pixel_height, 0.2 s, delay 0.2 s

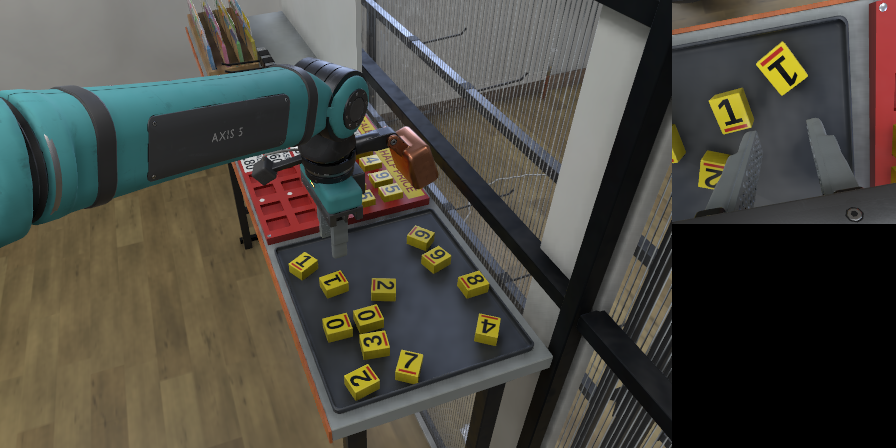R -29 548 607, -1 100 1, -38 -1 93, 37. Camera 606, -3 65 76, 100 4 0

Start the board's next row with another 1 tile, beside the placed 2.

R332267046499497499500
